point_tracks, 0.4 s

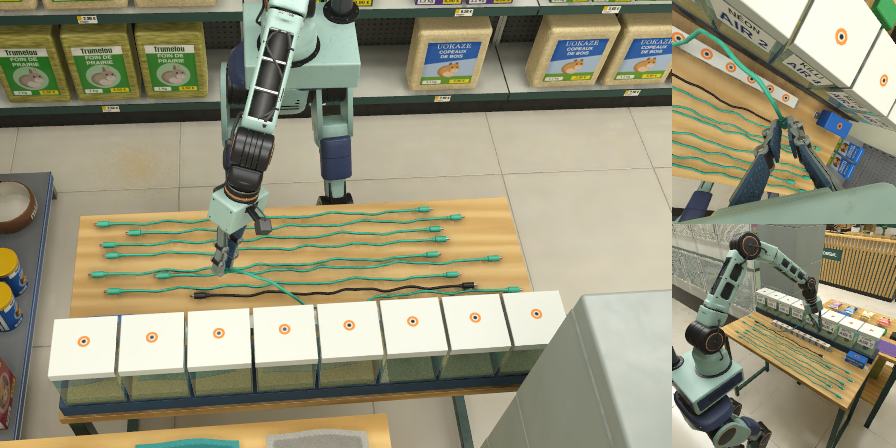R -220 77 1511, -27 74 62, -58 39 -71, 12. Camera 2280, 6 -56 -82
0: (233.8, 216.7, 1.437)
1: (227.8, 258.9, 1.523)
2: (216.5, 265.9, 1.500)

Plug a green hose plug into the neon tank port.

0: (242.8, 203.0, 1.424)
1: (243.6, 253.7, 1.497)
2: (232.3, 257.6, 1.481)
